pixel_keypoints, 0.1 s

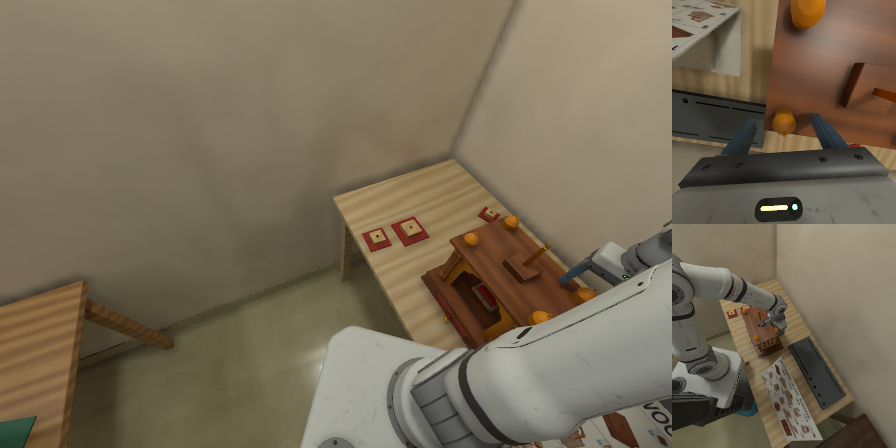R 534 148 558, 0 59 81, -62 -63 46, 80. Base. Camera 819, 0 -59 -81

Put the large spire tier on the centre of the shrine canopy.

R818549446 B500500500
